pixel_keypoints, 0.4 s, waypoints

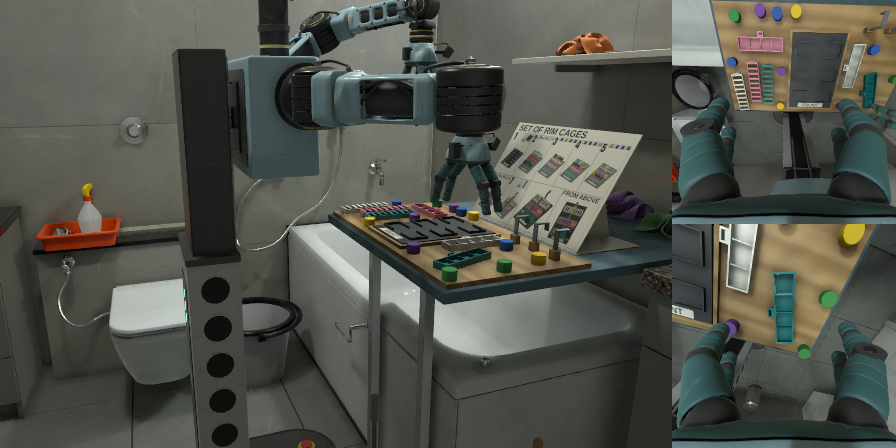R 264 -46 1089, 0 97 26, 61 20 -77, 112, tips 19 -65 131, 19 65 131, -19 65 131, -19 -65 131. L 213 -322 1364, 0 97 26, 35 24 -90, 112, tips 19 65 131, 19 -65 131, -19 -65 131, -19 65 131. Base. Camera 380, 0 -97 -26

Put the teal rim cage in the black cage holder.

R629416513607494501646509524t500515499i500486500m500486500r500514500 L586289538602360558570356517t500485499i500514499m500514499r500485499 B500500500
